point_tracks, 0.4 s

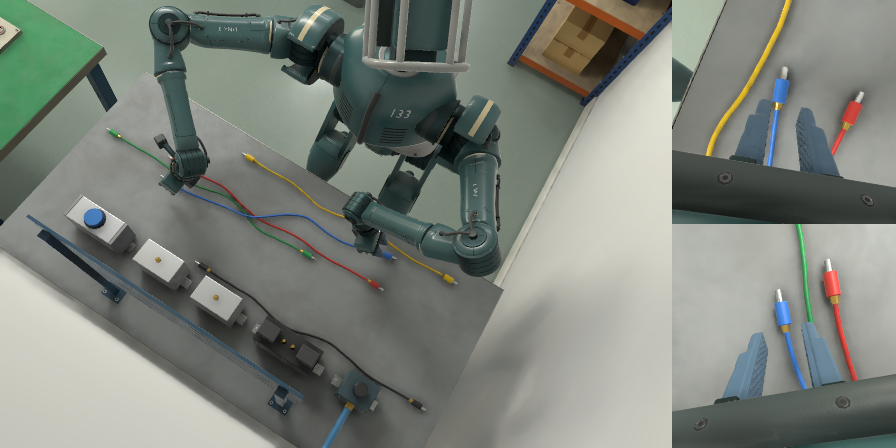R -424 -120 1424, -45 9 89, 51 -79 34, 33. L 117 61 1413, 31 47 83, -33 87 -37, 25. Base. Camera 1392, 9 -34 -94
0: (182.1, 168.9, 1.317)
1: (166.8, 184.7, 1.415)
2: (179.1, 169.4, 1.433)
10: (368.0, 225.2, 1.314)
11: (377.4, 254.3, 1.405)
12: (382.6, 239.0, 1.422)
base: (0.000, 0.000, 0.000)

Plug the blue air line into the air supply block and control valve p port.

0: (178.4, 172.0, 1.353)
1: (164.8, 185.8, 1.453)
2: (174.7, 173.7, 1.467)
10: (372.0, 231.0, 1.347)
11: (381.1, 258.5, 1.439)
12: (385.7, 244.2, 1.455)
